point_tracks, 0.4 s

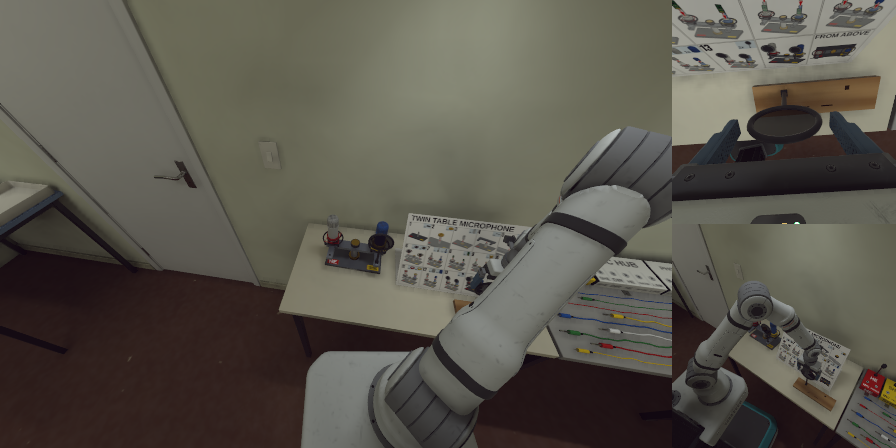R 514 207 752, 0 69 72, 99 11 -11, 107. Base. Camera 849, 0 -69 -72
0: (511.8, 265.8, 0.665)
1: (471.1, 283.4, 0.759)
2: (512.1, 288.9, 0.745)
base: (0.000, 0.000, 0.000)

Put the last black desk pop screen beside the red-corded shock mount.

0: (508.7, 268.8, 0.677)
1: (469.0, 285.7, 0.771)
2: (509.4, 291.2, 0.757)
